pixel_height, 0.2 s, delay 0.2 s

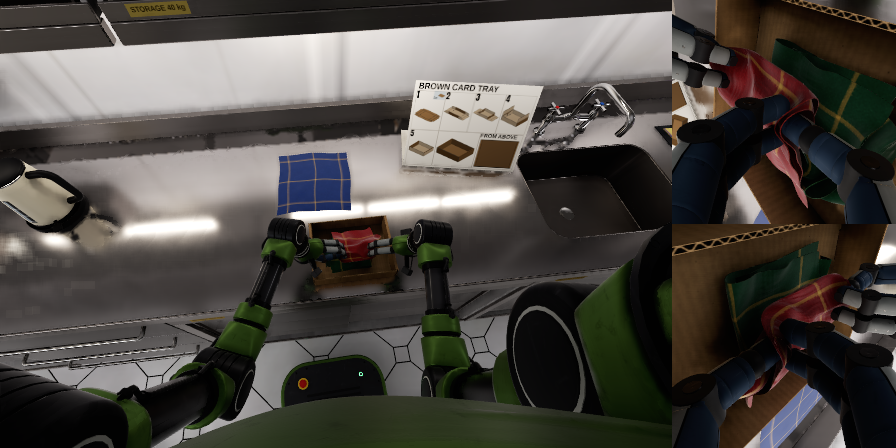R 114 852 377, -74 66 15, -67 -71 -19, 0, tips 0 -8 146, 12 6 148, -12 5 148. L 13 859 370, 78 60 18, -57 80 -19, 0, tips 0 6 147, 12 -5 148, -12 -5 148. Base. Camera 928, 0 88 48, 100 0 0

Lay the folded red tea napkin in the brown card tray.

R373252073502497493500t500512495i500490495m500490495 L340255066507506508500t500488495i500510496m500510495 B500500500
